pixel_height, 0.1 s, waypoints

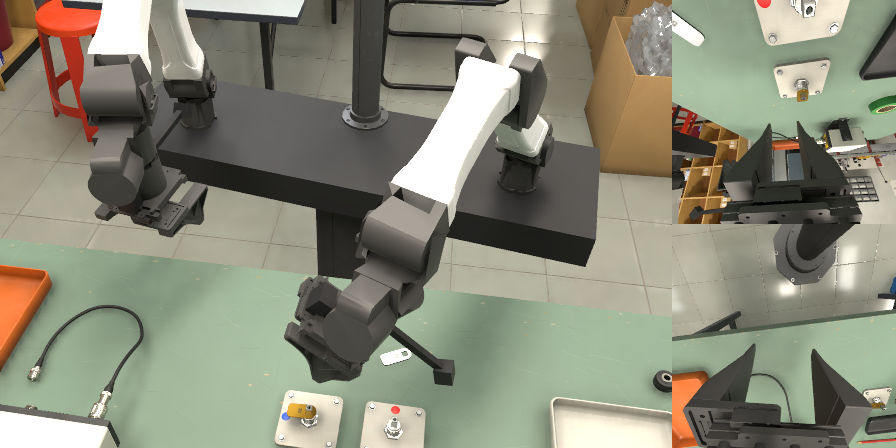R -242 684 730, 6 100 3, 93 -4 -36, 75. L -16 703 469, -62 77 13, -20 0 -98, 34. Camera 792, 0 70 72, 100 0 0

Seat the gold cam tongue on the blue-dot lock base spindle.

R177211108 L341339106500500500500
